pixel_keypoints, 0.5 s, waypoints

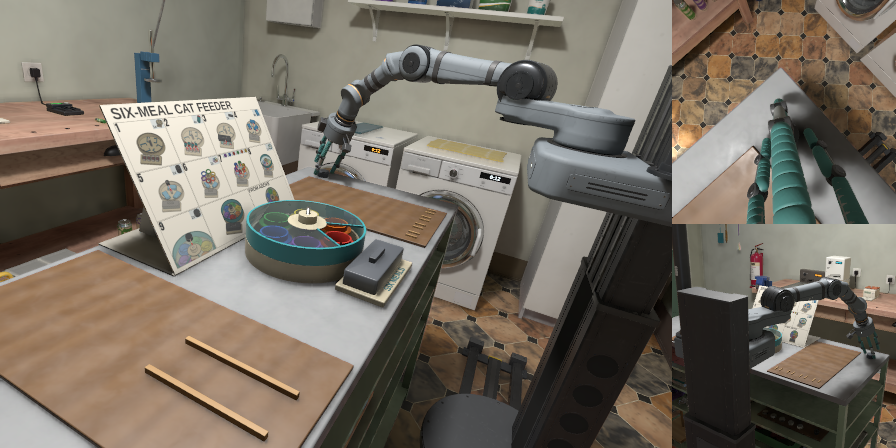R -49 -207 1433, -37 65 67, 46 -50 74, 67. Base. Camera 409, 13 -91 -39

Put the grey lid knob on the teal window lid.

R498374500482418507489408493
